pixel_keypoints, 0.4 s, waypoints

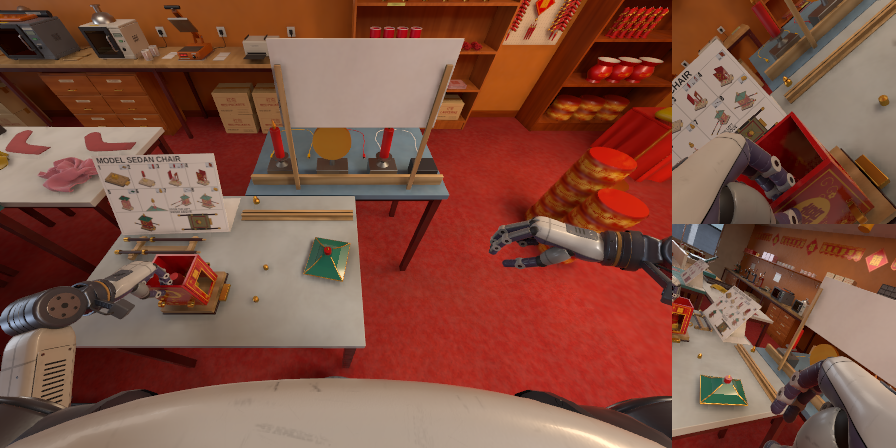R 351 65 471, -47 46 75, -64 -76 7, 23, tips 14 28 125, 24 66 126, 6 66 125, -10 40 66, -21 39 59. L -460 170 597, 2 55 83, -10 83 -55, 2, tips 15 -36 124, 23 -54 126, 6 -52 126, -10 -42 58, -22 -41 52. Base. Head 0 51. Camera 1526, 0 -63 -78

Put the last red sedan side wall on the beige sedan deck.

R737507500673559499657531500t500499500i500501500m500500500r500500500l500500500 L293569507328599510330590502t500501500i500499500m500499500r500500500l501501500 B500500500
